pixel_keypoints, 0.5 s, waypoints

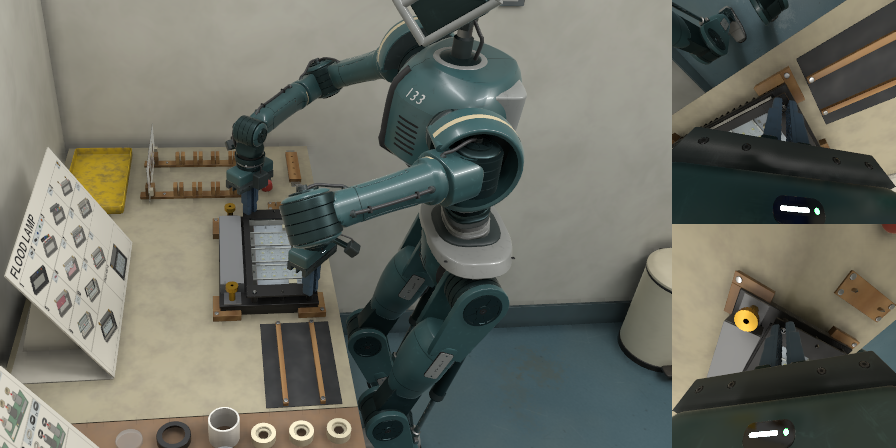R -206 -39 1823, -7 80 59, 64 -42 65, 8. L -54 133 1608, -7 81 59, -57 45 -69, 8. Base. Camera 1124, 7 -80 -59

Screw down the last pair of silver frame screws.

R414411500409473506418475496 L478525501470593504479590497 B500500500
